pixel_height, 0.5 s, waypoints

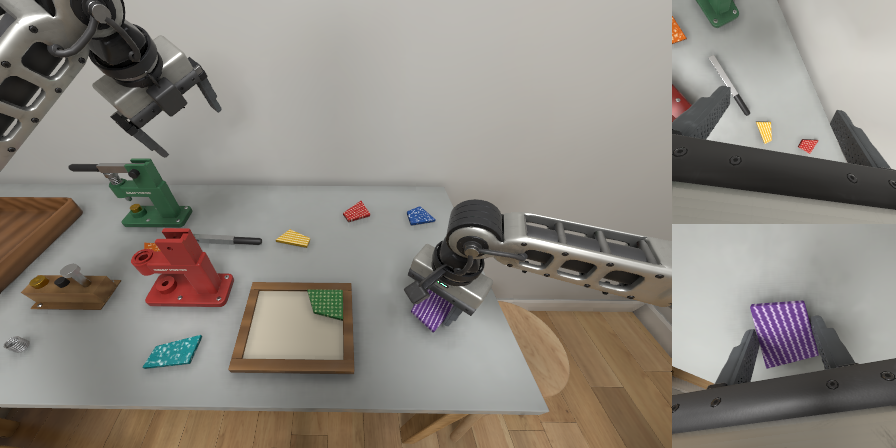R 179 451 235, 0 100 0, -74 0 67, 58. L -256 195 435, -3 86 51, 65 -37 66, 110. Base. Head 3 45. Camera 483, 0 70 71, 100 0 0

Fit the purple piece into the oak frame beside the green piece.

R408305055508567506490 L186125289 B500500500
